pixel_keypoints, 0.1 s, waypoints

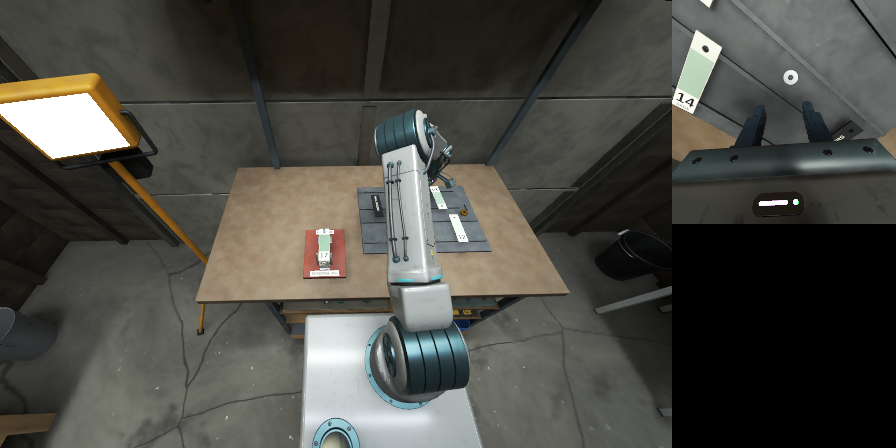R 320 -101 947, 0 59 81, -71 57 -42, 45. Base. Camera 796, 0 -59 -81

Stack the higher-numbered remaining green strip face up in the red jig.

R603422521600453513586460525 B501500500
